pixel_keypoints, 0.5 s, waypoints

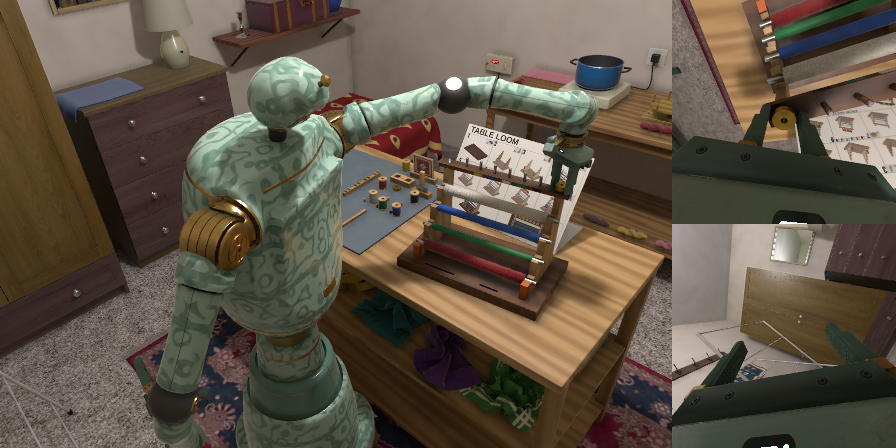R -463 357 1281, -54 -73 42, 16 40 90, 110. L 582 -98 1321, 7 82 56, -38 -50 78, 38. Base. Camera 1767, -7 -83 -56

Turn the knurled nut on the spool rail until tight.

R335774499302705500327716500 L731378500711442485734441515 B500500500
